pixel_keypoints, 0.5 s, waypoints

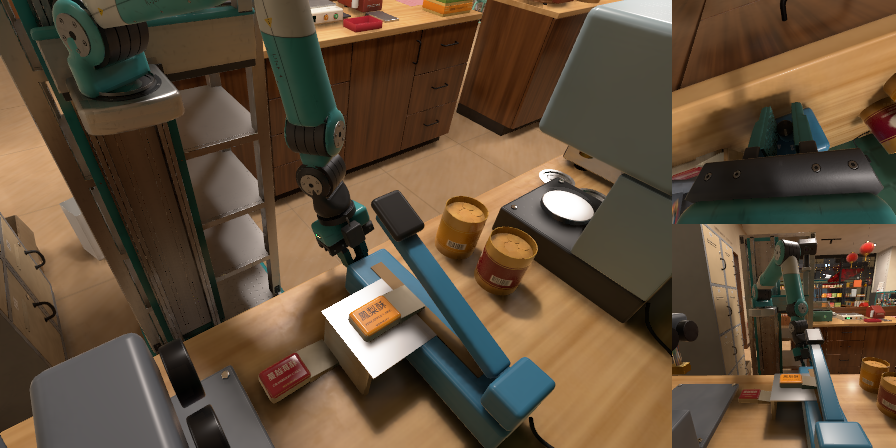R 36 66 743, 32 80 51, 81 -51 29, 21. Camera 588, 5 -74 -67

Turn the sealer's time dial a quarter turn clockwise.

R478494491514554507522543491
